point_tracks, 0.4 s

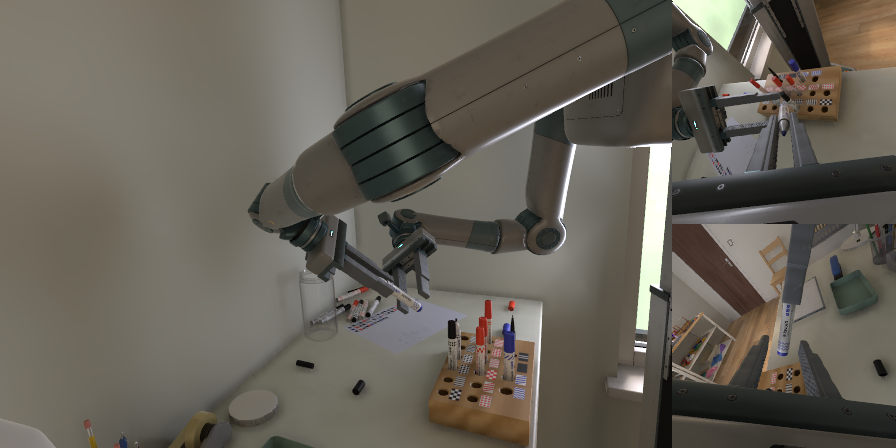R 153 149 812, -8 56 -83, -63 62 48, 46. L 94 116 777, 77 55 30, -7 56 -83, 17. Base. Camera 530, -8 -98 -21
0: (407.9, 259.7, 0.911)
1: (424.2, 289.0, 0.796)
2: (400.3, 306.6, 0.828)
10: (335.7, 250.3, 0.740)
11: (384.7, 290.8, 0.761)
12: (384.2, 277.5, 0.792)
base: (0.000, 0.000, 0.000)

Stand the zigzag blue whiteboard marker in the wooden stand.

0: (410.9, 249.5, 0.983)
1: (405.7, 277.5, 0.875)
2: (392.7, 293.2, 0.922)
10: (363.0, 240.5, 0.705)
11: (405.3, 284.9, 0.743)
12: (398.6, 276.8, 0.771)
